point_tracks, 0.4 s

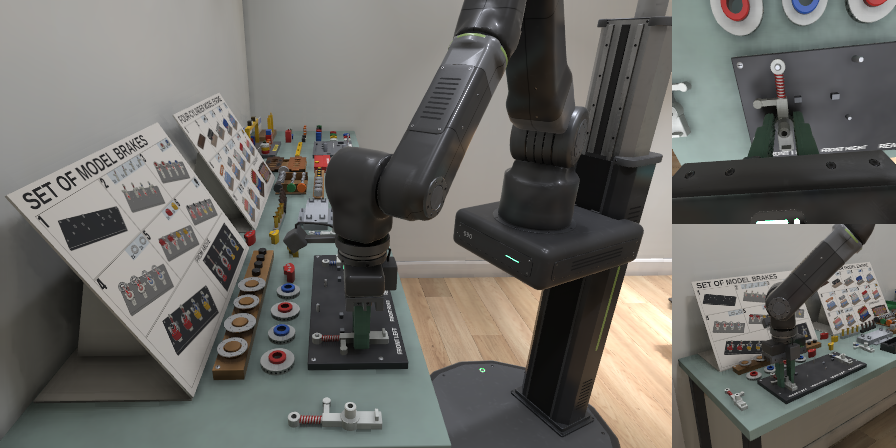R 35 153 621, 1 92 39, -2 -39 92, 21. Base. Camera 405, 0 -92 -38
0: (361.1, 255.9, 0.575)
1: (360.8, 341.4, 0.602)
2: (358.8, 323.5, 0.640)
base: (0.000, 0.000, 0.000)

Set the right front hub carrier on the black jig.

0: (361.4, 255.7, 0.575)
1: (361.2, 344.7, 0.596)
2: (358.4, 320.3, 0.647)
